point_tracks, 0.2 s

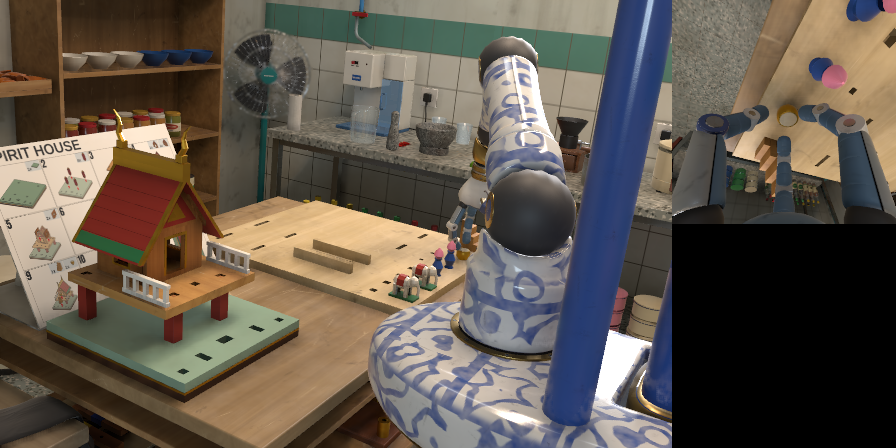R 286 41 1583, -16 92 36, -82 -33 47, 41, tips 0 -28 146, 24 14 146, -25 14 146. Base. Camera 555, 8 -95 -30
0: (480.2, 189.9, 1.539)
1: (480.2, 246.7, 1.569)
2: (454.8, 237.2, 1.597)
3: (0.000, -0.028, 0.146)
4: (0.024, 0.014, 0.146)
5: (-0.025, 0.014, 0.146)
base: (0.000, 0.000, 0.000)

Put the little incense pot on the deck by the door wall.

0: (479.4, 194.1, 1.543)
1: (478.9, 250.7, 1.573)
2: (453.7, 240.9, 1.601)
4: (0.024, 0.015, 0.146)
5: (-0.025, 0.015, 0.146)
